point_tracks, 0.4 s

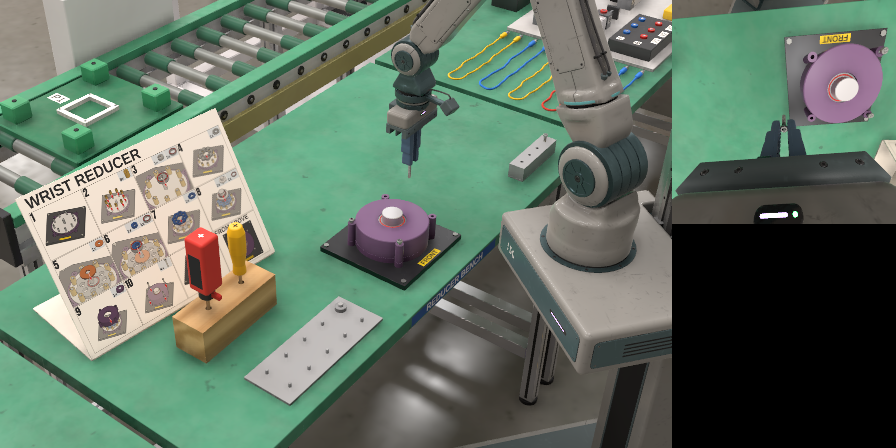R 148 -134 1896, 1 81 59, -60 47 -64, 10. Base. Camera 1152, 0 -81 -59
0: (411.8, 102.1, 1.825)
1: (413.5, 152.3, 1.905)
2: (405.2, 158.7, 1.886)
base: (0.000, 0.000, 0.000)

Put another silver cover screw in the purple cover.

0: (387.3, 114.4, 1.804)
1: (388.7, 165.7, 1.881)
2: (382.9, 170.1, 1.869)
